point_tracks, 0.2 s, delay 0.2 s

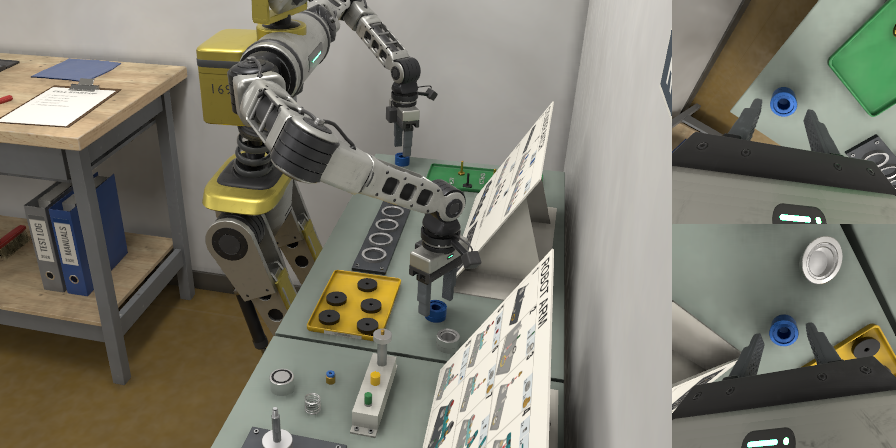R 186 143 1361, 1 88 48, -71 35 -61, 60. L 178 -207 1962, 1 88 48, 26 47 -85, 60. Base. Camera 821, -1 -87 -48
0: (438.8, 244.1, 1.303)
1: (448.3, 291.1, 1.385)
2: (421.5, 308.8, 1.336)
10: (403.2, 103.0, 1.904)
11: (406.5, 151.5, 1.928)
12: (396.6, 140.3, 1.996)
base: (0.000, 0.000, 0.000)

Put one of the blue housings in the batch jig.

0: (438.5, 249.6, 1.308)
1: (448.1, 296.1, 1.391)
2: (421.4, 313.9, 1.342)
10: (403.2, 103.0, 1.904)
11: (406.6, 151.5, 1.928)
12: (396.6, 140.3, 1.996)
